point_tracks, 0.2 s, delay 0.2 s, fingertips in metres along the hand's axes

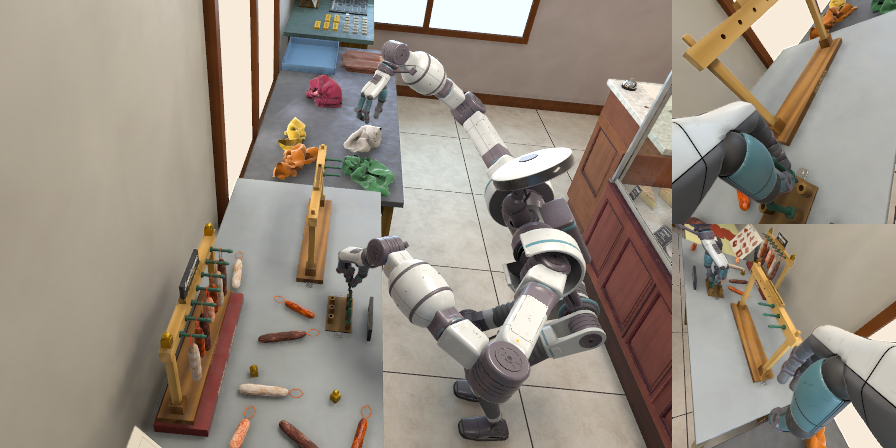R 136 -418 2117, -8 78 62, -73 38 -56, 37, tips 22 29 153, 30 87 155, 6 86 154. L 48 181 1759, -11 77 62, 72 49 -48, 0, tips 21 -45 153, 25 -69 155, 9 -54 86. Base. Camera 1332, 8 -78 -62
0: (373.8, 86.3, 2.042)
1: (375.1, 113.2, 2.133)
2: (364.9, 117.1, 2.101)
3 thumb: (0.022, 0.029, 0.153)
4 index: (0.030, 0.087, 0.155)
5 middle: (0.006, 0.086, 0.154)
10: (354.8, 251.6, 1.684)
11: (352.0, 280.8, 1.754)
12: (347.5, 277.5, 1.763)
13 thumb: (0.021, -0.045, 0.153)
14 index: (0.025, -0.069, 0.155)
15 middle: (0.009, -0.054, 0.086)
base: (0.000, 0.000, 0.000)

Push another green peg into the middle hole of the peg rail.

0: (373.7, 86.4, 2.043)
1: (375.0, 113.3, 2.134)
2: (364.8, 117.2, 2.102)
10: (358.9, 229.7, 1.713)
11: (346.6, 257.8, 1.781)
12: (342.5, 253.8, 1.788)
13 thumb: (0.022, -0.056, 0.150)
14 index: (0.026, -0.057, 0.151)
15 middle: (0.009, -0.054, 0.081)
